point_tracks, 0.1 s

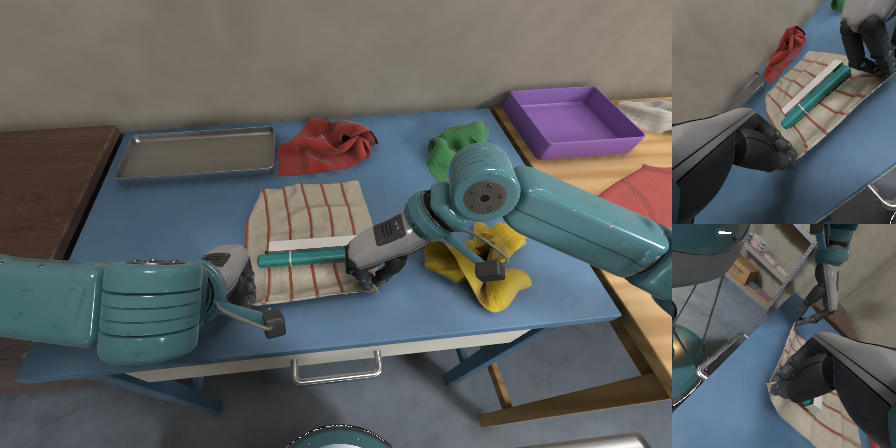R 52 89 484, -2 61 79, -100 4 -5, 0, tips 14 38 125, 20 50 125, 5 45 124. L -132 110 458, 2 65 76, 10 75 -65, 0, tips 15 -41 126, 22 -52 126, 3 -48 126. Base. Head -6 54. Camera 1262, 0 -58 -81
0: (379.0, 235.0, 0.390)
1: (375.4, 280.2, 0.485)
2: (362.5, 280.8, 0.484)
3: (0.014, 0.038, 0.125)
4: (0.020, 0.050, 0.125)
5: (0.005, 0.045, 0.124)
10: (220.0, 250.3, 0.367)
11: (243.5, 304.9, 0.452)
12: (244.8, 292.4, 0.465)
13: (0.015, -0.041, 0.126)
14: (0.022, -0.052, 0.126)
15: (0.003, -0.048, 0.126)
base: (0.000, 0.000, 0.000)
head: (-0.100, 0.948)

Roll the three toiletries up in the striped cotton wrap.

0: (377.4, 220.9, 0.390)
1: (375.0, 271.8, 0.482)
2: (362.1, 272.4, 0.481)
3: (0.017, 0.054, 0.120)
4: (0.020, 0.039, 0.121)
5: (0.004, 0.045, 0.123)
10: (219.0, 232.6, 0.367)
11: (241.9, 293.7, 0.448)
12: (243.3, 281.7, 0.461)
13: (0.016, -0.056, 0.121)
14: (0.021, -0.042, 0.122)
15: (0.004, -0.044, 0.123)
